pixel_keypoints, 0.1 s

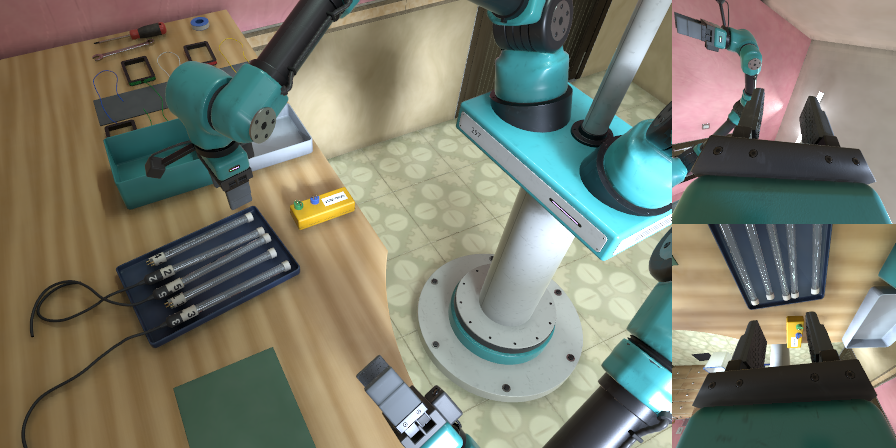R -175 -60 877, 5 62 78, -56 -63 53, 50. L 50 179 608, -65 -76 -6, 13 -3 -99, 46. Camera 811, 0 -65 -76

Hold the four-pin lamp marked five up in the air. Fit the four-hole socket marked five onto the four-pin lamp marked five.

done
